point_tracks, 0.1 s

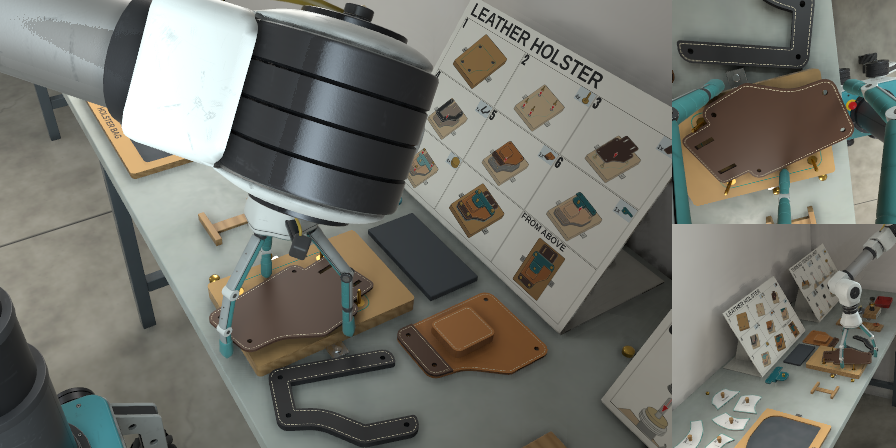R -69 112 906, -6 80 60, -97 -19 16, 158, tips 0 -86 200, 74 43 200, -73 43 200. Base. Camera 704, 0 -76 -64
0: (281.2, 237.0, 0.834)
1: (349.5, 327.5, 0.892)
2: (212.9, 298.3, 0.920)
3: (0.000, -0.086, 0.200)
4: (0.074, 0.043, 0.200)
5: (-0.073, 0.043, 0.200)
base: (0.000, 0.000, 0.000)

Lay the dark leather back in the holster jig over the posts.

0: (281.5, 238.4, 0.835)
1: (350.1, 329.0, 0.892)
2: (213.1, 299.8, 0.921)
5: (-0.074, 0.043, 0.200)
